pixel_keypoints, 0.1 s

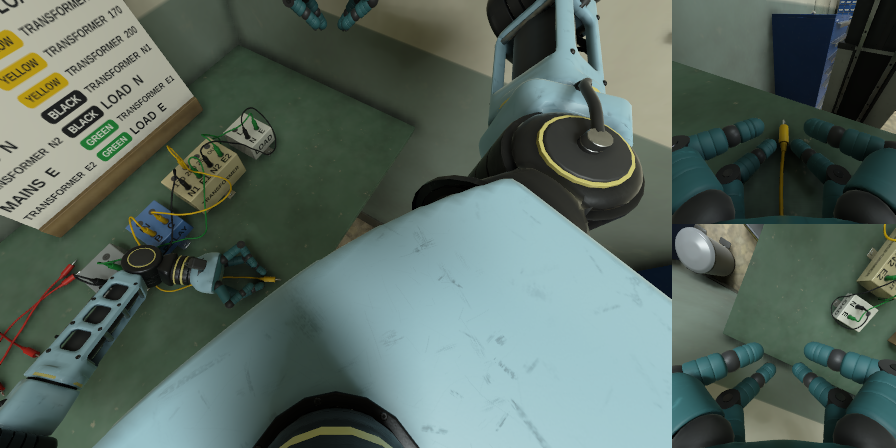R -7 -331 425, 0 38 93, -100 -5 2, 33, tips 19 -24 109, 19 24 109, -19 17 131, -19 -17 131. L -170 118 562, 96 15 25, -4 92 -38, 32, tips 19 24 109, 19 -24 109, -19 -16 131, -19 15 131. Base. Head -40 68. Camera 592, 0 -38 -93

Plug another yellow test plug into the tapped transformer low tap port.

R493097501510206500479205501i500500500m500500500r500500500 L365569503421593505425562501t500500500i500500500m500501500r500500500 B500500500
